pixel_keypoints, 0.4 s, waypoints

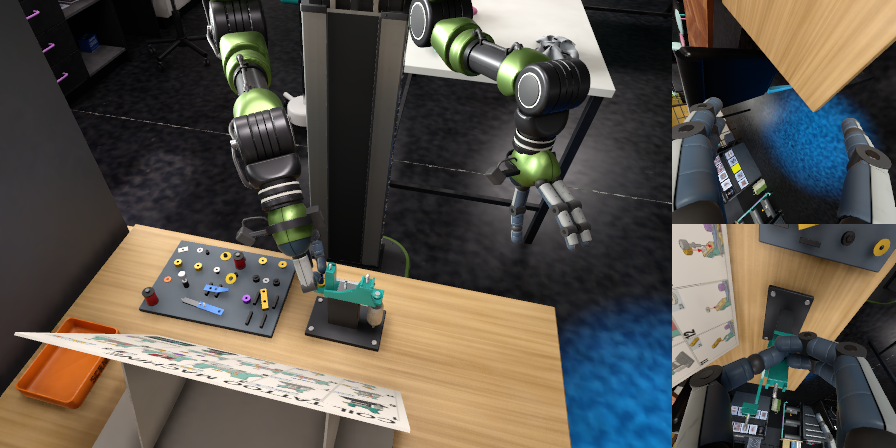R -30 86 701, 29 73 62, -7 -63 77, 0, tips 0 -8 128, 12 0 127, -12 10 131. L 338 21 713, 20 98 6, -21 -1 98, 126, tips 0 75 145, 12 -74 147, -12 -74 147. Base. Camera 1533, 1 -69 -72

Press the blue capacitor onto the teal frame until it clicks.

R454498499481586501480572500t500512492i500497498m500486492 L693409500i500500500m500500500 B500500500
